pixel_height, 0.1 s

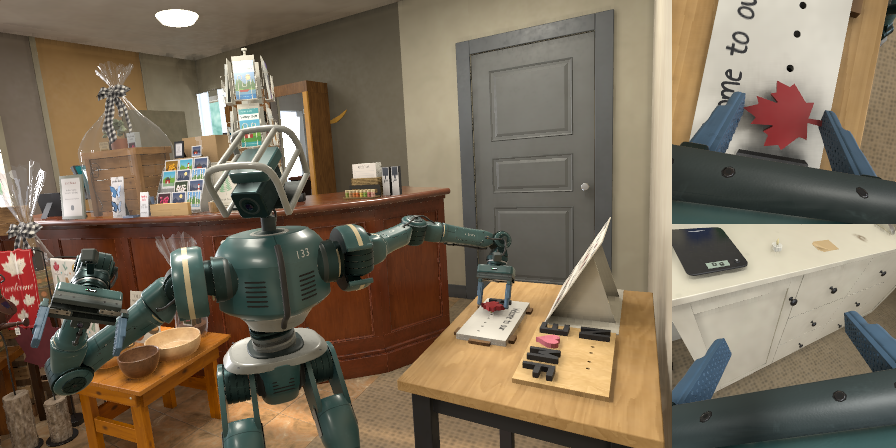R -456 275 709, 26 44 -86, -80 -40 -45, 110. L 463 520 1386, -28 87 -41, -83 0 56, 72. Base. Camera 570, -1 16 99, 100 9 0

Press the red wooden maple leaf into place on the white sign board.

R078342295 L492303047500500500486 B500500500
